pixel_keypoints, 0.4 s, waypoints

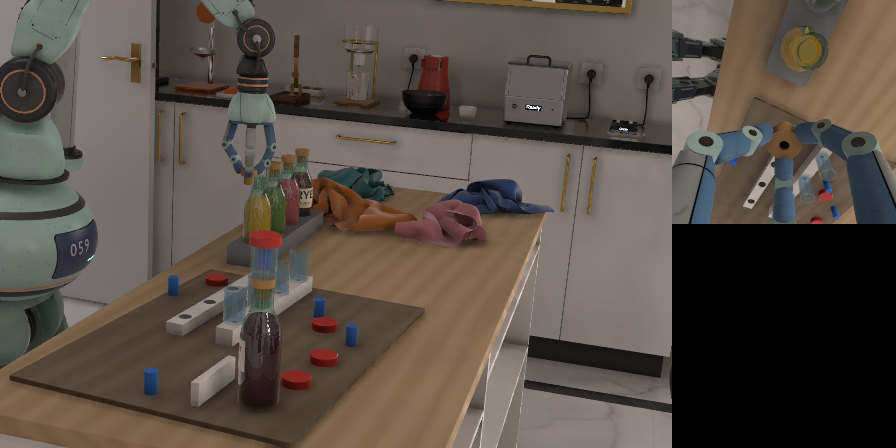R -169 -108 1960, -6 97 24, 91 16 -39, 24, tips 0 -20 145, 17 10 145, -18 10 146. Base. Camera 604, 6 -97 -25

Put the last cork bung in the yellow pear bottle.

R425306532416394531428397534t500522488i473488483m528482480
